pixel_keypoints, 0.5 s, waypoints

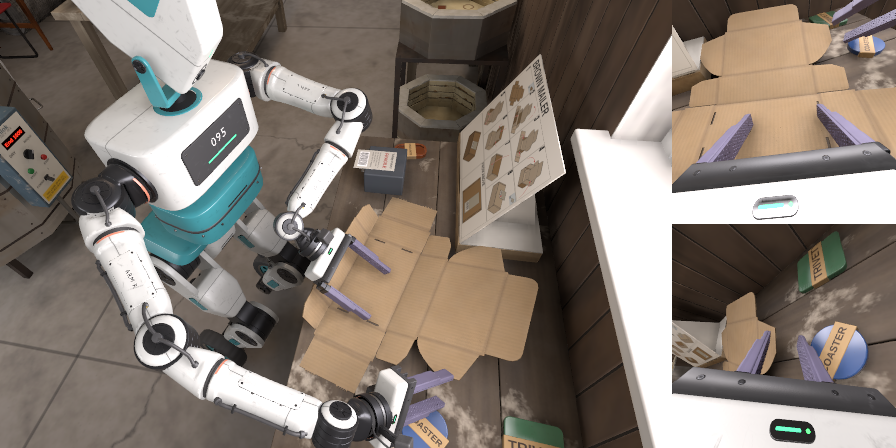R 200 317 773, 78 3 62, -22 95 23, 50. L 91 159 954, 77 60 23, -42 73 -54, 120. Base. Camera 1634, -7 -61 -79

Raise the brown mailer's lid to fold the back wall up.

R562768502607717507603769495 L500556506526637508548565508 B500500500
